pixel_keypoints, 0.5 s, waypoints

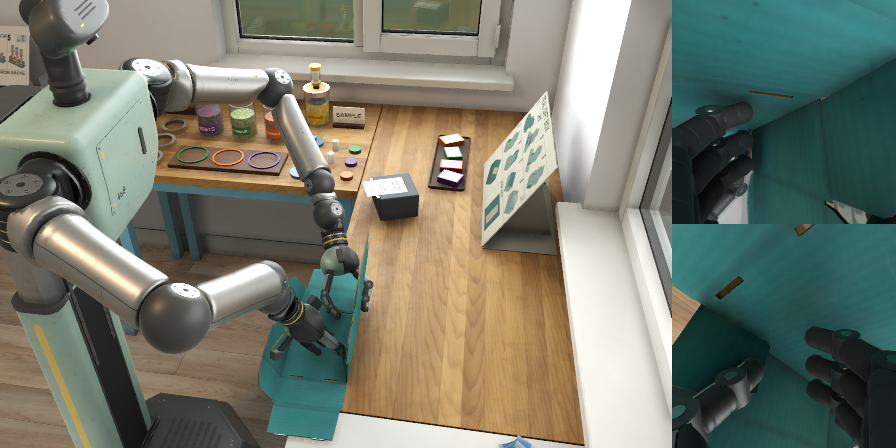R -14 264 1436, 49 56 68, -68 -25 69, 31, tips 0 -24 144, 23 24 146, 0 24 146, -23 24 146. L 33 195 1538, 22 94 -28, 98 -20 10, 46, tips 0 33 145, 23 -31 146, 0 -31 146, -23 -31 146. Base. Camera 1913, -3 -80 -60

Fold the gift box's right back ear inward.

R461668452485711472462695463t500498501i500501500m500501500r500501500 L500558506524627507500635507t500498499i500496503m500500500r500500500 B500500500
